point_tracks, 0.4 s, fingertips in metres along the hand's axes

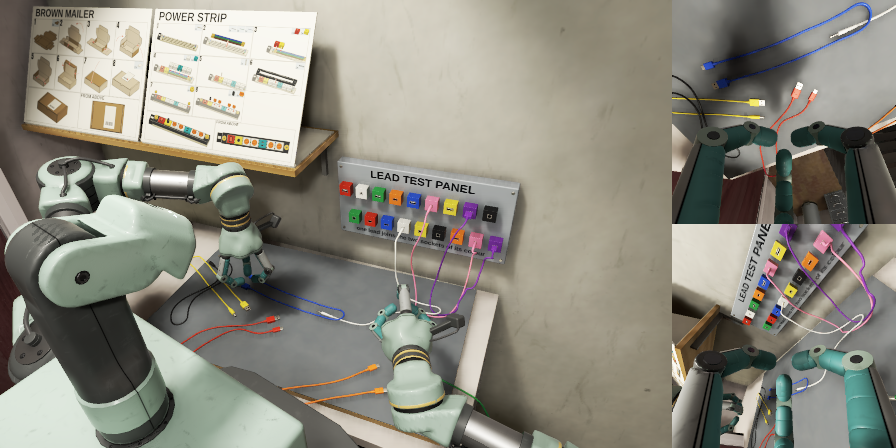R 123 147 865, 2 -46 89, 6 89 46, 20, tips 0 -18 133, 16 9 132, -16 10 133. L -194 124 1010, 5 83 56, 94 14 -30, 18, tips 0 17 132, 15 -8 133, -15 -8 132. Base. Camera 799, -6 -83 -56
0: (407.3, 344.2, 0.759)
1: (400.0, 291.6, 0.856)
2: (399.9, 308.9, 0.874)
3 thumb: (0.000, -0.018, 0.133)
4 index: (0.016, 0.009, 0.132)
5 middle: (-0.016, 0.010, 0.133)
10: (238.3, 234.9, 0.943)
11: (255.1, 280.6, 1.004)
12: (240.0, 277.5, 1.015)
13 thumb: (0.000, 0.017, 0.132)
14 index: (0.015, -0.008, 0.133)
15 middle: (-0.015, -0.008, 0.132)
base: (0.000, 0.000, 0.000)

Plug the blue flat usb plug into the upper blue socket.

0: (408.9, 344.8, 0.758)
1: (401.4, 292.2, 0.856)
2: (401.3, 309.5, 0.874)
3 thumb: (0.000, -0.019, 0.133)
4 index: (0.015, 0.009, 0.132)
10: (239.6, 234.8, 0.942)
11: (256.1, 280.6, 1.003)
12: (241.1, 277.5, 1.014)
15 middle: (-0.015, -0.009, 0.132)
base: (-0.012, 0.045, 0.013)
